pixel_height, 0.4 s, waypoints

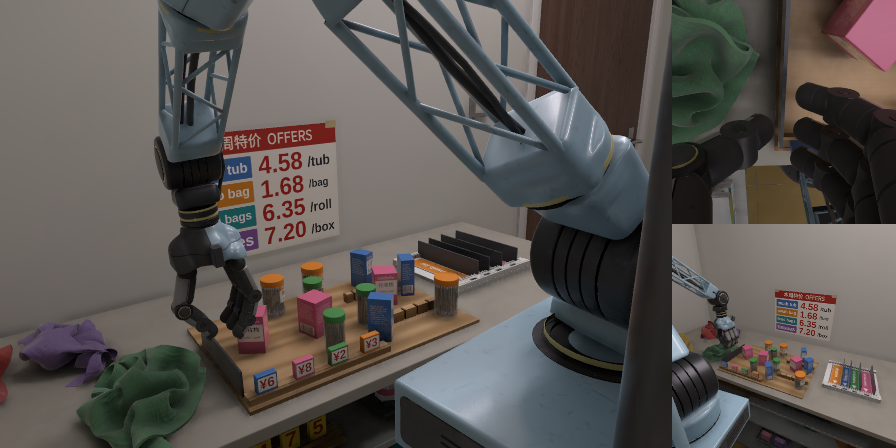R -209 378 747, 6 100 4, 85 -8 53, 15, tips 0 -20 175, 30 18 178, 0 18 178, -30 17 178. Camera 499, -1 28 96, 100 4 0

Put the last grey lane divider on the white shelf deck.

R226355057500500500501t500500500i500500500m500500500r500500500
